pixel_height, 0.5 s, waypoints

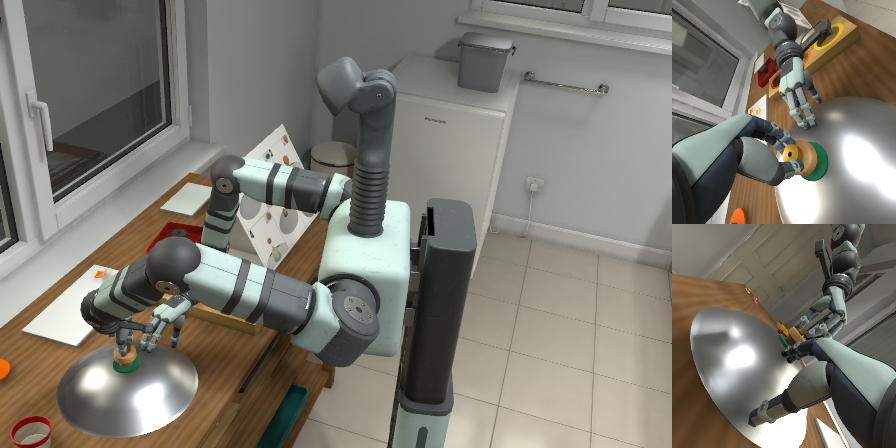R -323 1088 1233, -26 87 -41, -46 -49 -74, 80, tips 13 -7 104, 20 86 105, 5 86 105, -8 33 56. L -378 1018 1145, 1 100 -1, 10 -1 -100, 18, tips 13 -24 104, 20 -55 106, 4 -54 105, -8 -35 48. Base. Camera 1131, 4 51 86, 100 -7 0

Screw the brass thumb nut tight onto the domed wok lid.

R161347035503500498486t500500500i500500500m500487501r500500500 L123345114501558500486t502470486i497518494m500515493r500500500 B500500500
